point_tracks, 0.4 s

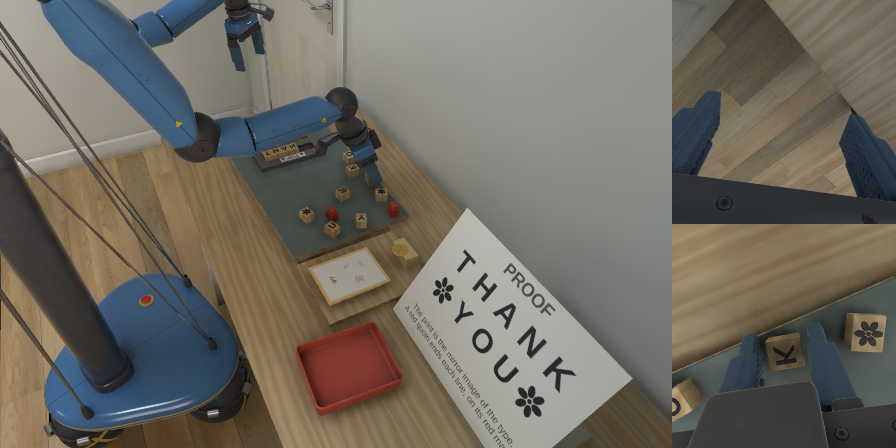R 93 -127 1233, 37 60 71, 25 67 -70, 37. L -251 -484 1436, 9 69 72, -44 67 -59, 94. Camera 817, 0 -72 -70
0: (355.9, 137.9, 1.148)
1: (368.7, 165.7, 1.253)
2: (375.6, 179.4, 1.214)
10: (239.4, 16.4, 1.350)
11: (238.1, 66.7, 1.402)
12: (259.4, 48.1, 1.470)

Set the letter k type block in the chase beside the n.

0: (355.4, 138.9, 1.150)
1: (370.5, 170.9, 1.242)
2: (372.9, 175.7, 1.229)
10: (239.2, 16.4, 1.350)
11: (237.9, 66.6, 1.402)
12: (259.2, 48.1, 1.470)
